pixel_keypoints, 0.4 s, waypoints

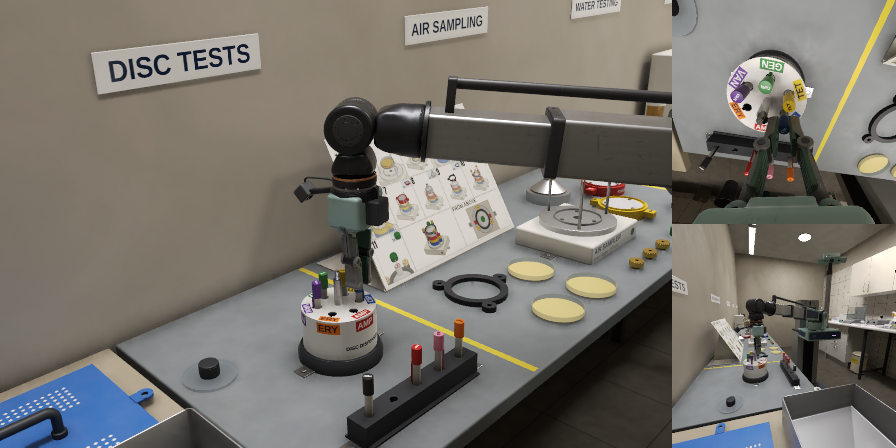R 34 78 988, 5 94 34, 55 -31 78, 13. Base. Camera 554, -4 -93 -36

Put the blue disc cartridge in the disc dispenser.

R518464501512587495530569507
